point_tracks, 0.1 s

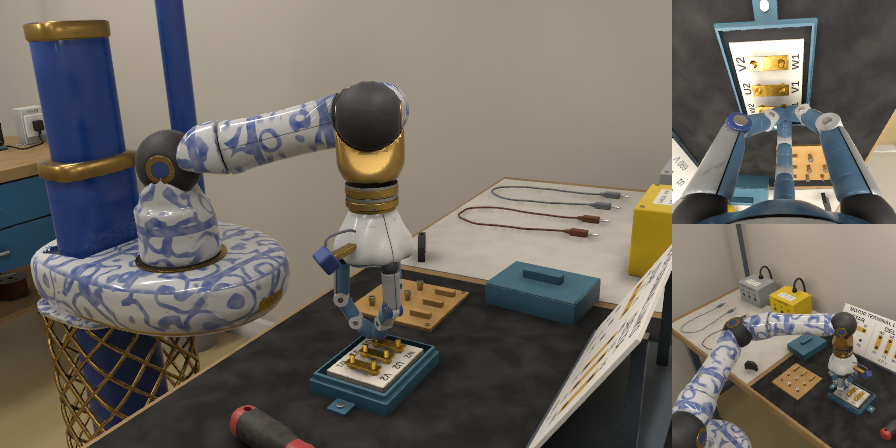R 49 123 762, 5 95 30, -40 -25 88, 0, tips 0 -5 145, 6 4 146, -7 5 145. Base. Camera 402, -5 -95 -31
0: (372.3, 230.6, 0.727)
1: (379.8, 329.5, 0.753)
2: (372.2, 322.9, 0.771)
3: (0.000, -0.005, 0.145)
4: (0.006, 0.004, 0.146)
5: (-0.007, 0.005, 0.145)
base: (0.000, 0.000, 0.000)

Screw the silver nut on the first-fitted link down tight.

0: (373.0, 235.1, 0.728)
1: (380.0, 333.4, 0.755)
2: (372.4, 326.6, 0.773)
3: (0.000, 0.001, 0.142)
4: (-0.004, -0.002, 0.140)
5: (0.001, -0.001, 0.141)
